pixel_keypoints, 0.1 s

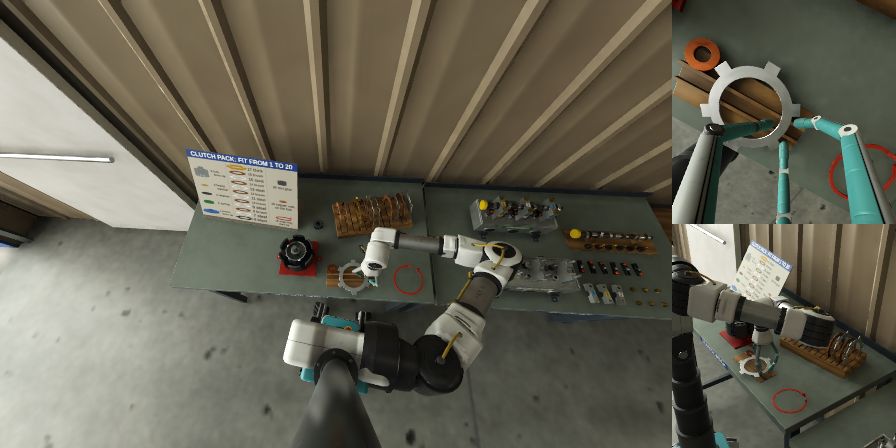R 141 231 1088, 1 42 91, 100 0 0, 35, tips 0 -24 199, 21 12 200, -21 12 199. Base. Camera 1116, 0 -42 -91

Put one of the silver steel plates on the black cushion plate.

R530564490518576489535573492t500486500i512507500m488507500 B500500500
